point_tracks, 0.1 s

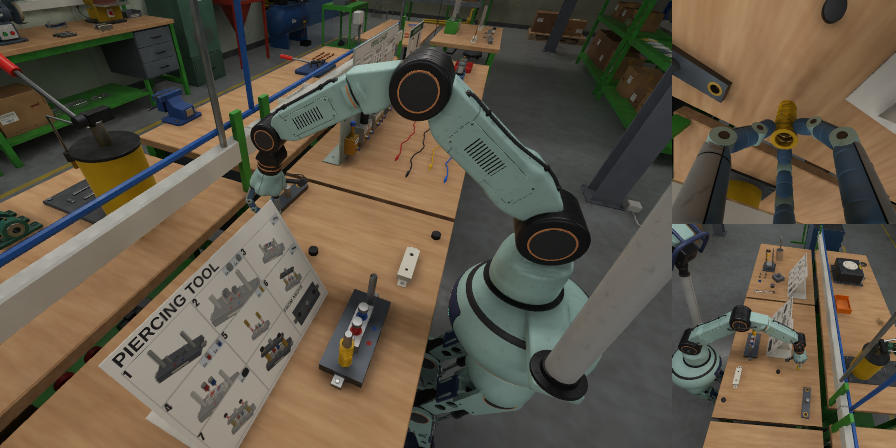R -197 -38 905, -20 68 71, -38 61 -69, 24, tips 0 -19 146, 18 10 146, -17 11 146. Base. Camera 704, 4 -75 -66
0: (268.0, 176.8, 0.820)
1: (270.1, 205.1, 0.920)
2: (261.9, 214.2, 0.890)
3: (0.000, -0.019, 0.146)
4: (0.018, 0.010, 0.146)
5: (-0.017, 0.011, 0.146)
base: (0.000, 0.000, 0.000)

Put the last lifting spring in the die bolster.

0: (281.0, 179.3, 0.785)
1: (281.2, 210.3, 0.880)
2: (275.5, 216.5, 0.860)
3: (0.000, -0.007, 0.140)
4: (0.001, 0.001, 0.137)
5: (-0.001, 0.001, 0.137)
